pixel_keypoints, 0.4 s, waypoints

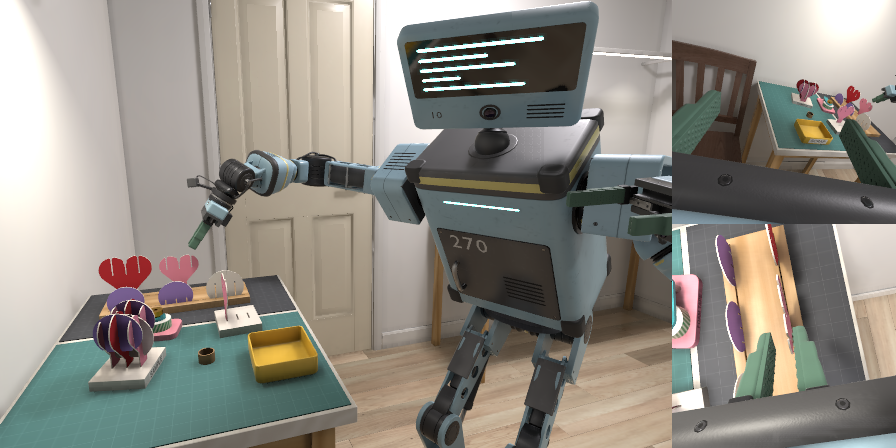R -369 49 1069, -53 84 -2, -34 -19 92, 18. L 331 -16 504, -100 8 -1, -3 -30 95, 110. Base. Camera 1205, -1 -98 -20

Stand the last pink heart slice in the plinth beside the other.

R382492506357552506357546506 L858467500 B500500500
